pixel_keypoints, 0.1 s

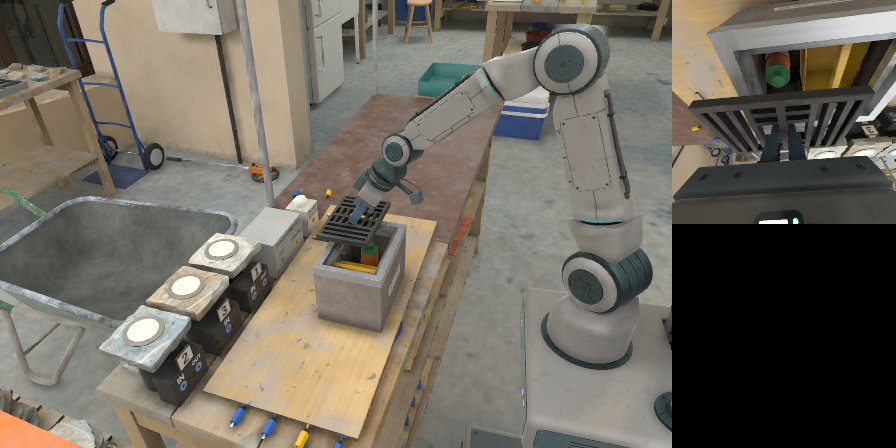R 46 -17 1180, -42 63 65, -37 54 -76, 10. Base. Camera 867, -6 -82 -57

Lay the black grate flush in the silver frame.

R548451467524500466522507472 B500500500
